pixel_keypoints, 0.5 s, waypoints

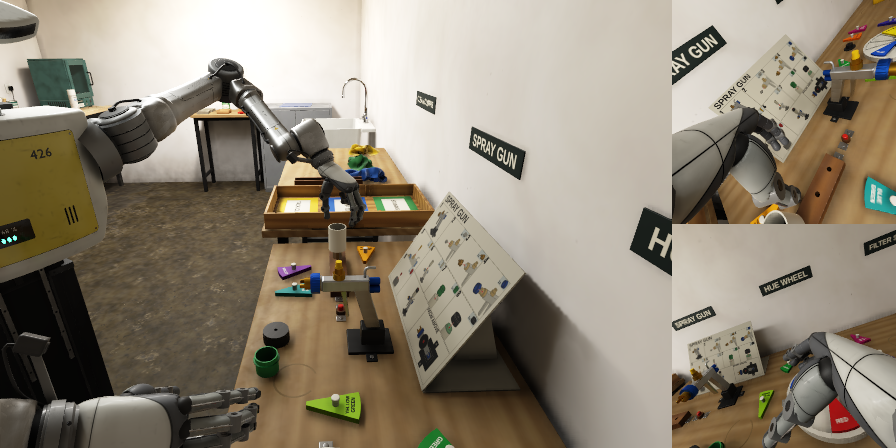R -163 219 491, 34 18 92, 94 0 -35, 104, tips 9 -10 133, 25 112 135, 6 113 135, -11 113 131. L 10 -17 1033, -2 93 36, -88 -19 44, 65, tips 12 -11 134, 26 -91 135, 7 -91 135, -11 -44 71. Base. Camera 596, -1 -92 -40

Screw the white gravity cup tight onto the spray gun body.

R295794500t500500500i500500500m500500500r500500500 L501428591485486574516486610t500500500i500499500m500500500r500500499 B500500500
